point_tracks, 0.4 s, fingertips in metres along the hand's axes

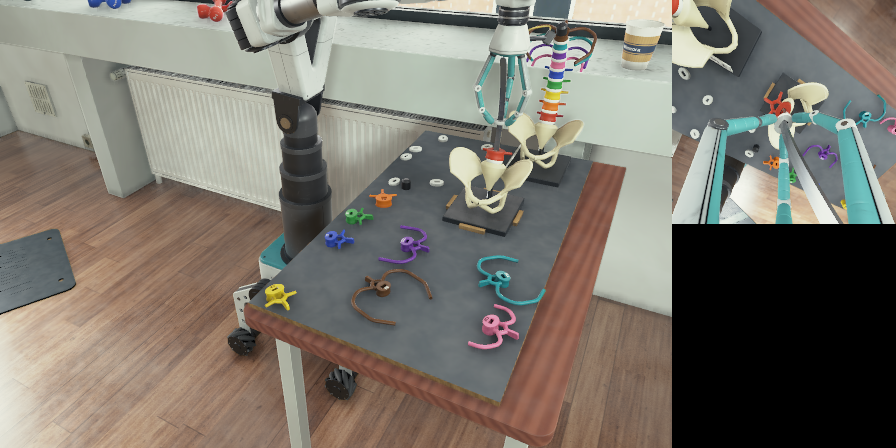R 368 -236 1186, 5 85 53, -46 49 -74, 27, tips 0 -19 199, 18 10 200, -17 10 200. Base. Camera 1451, -4 -83 -55
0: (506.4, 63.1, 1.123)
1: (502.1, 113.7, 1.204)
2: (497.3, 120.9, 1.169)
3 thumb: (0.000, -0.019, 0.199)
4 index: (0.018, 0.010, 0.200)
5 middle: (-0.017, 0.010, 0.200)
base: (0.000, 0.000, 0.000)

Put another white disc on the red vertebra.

0: (505.3, 84.7, 1.166)
1: (498.2, 136.6, 1.228)
2: (495.3, 139.7, 1.202)
3 thumb: (0.000, -0.016, 0.198)
4 index: (0.016, 0.008, 0.199)
5 middle: (-0.015, 0.007, 0.199)
